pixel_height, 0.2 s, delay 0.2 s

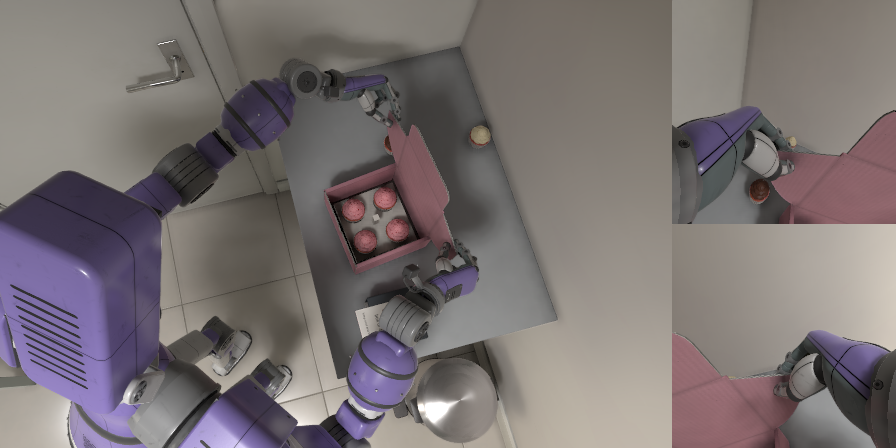R 233 1024 216, 5 64 76, 100 0 -7, 2, tips 15 37 125, 24 51 125, 6 56 126, -10 40 66. L 118 1023 502, 57 64 -51, -67 0 -74, 4, tips 16 -36 124, 24 -53 126, 6 -58 125, -10 -40 66. Base. Camera 1250, 0 97 25, 100 0 0

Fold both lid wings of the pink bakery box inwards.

R449248225504505500499t501511496i498495498m500494496r500500497 L388118226498497498496t500492498i499505498m500504499r500500499 B500500500
